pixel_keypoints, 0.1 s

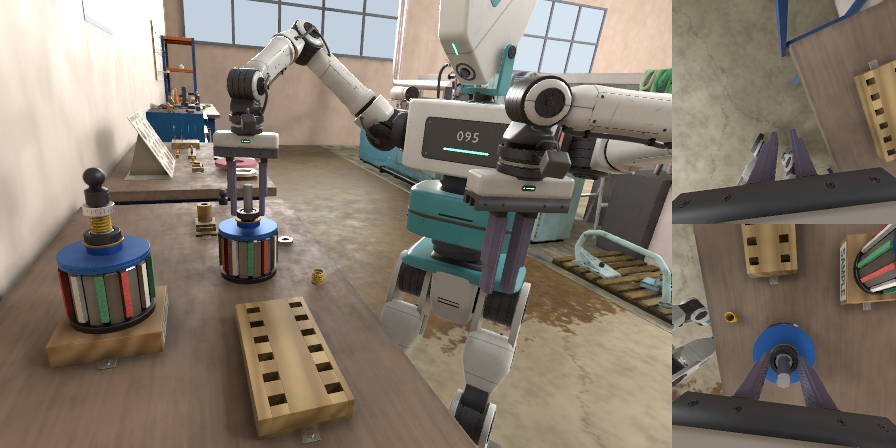R -194 -32 855, -6 94 33, -99 -2 -12, 49. L 240 88 578, -6 94 33, -100 -3 -10, 22. Base. Camera 419, 6 -94 -33

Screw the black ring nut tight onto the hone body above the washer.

R411396501431477500393475502 L676472500 B500500500
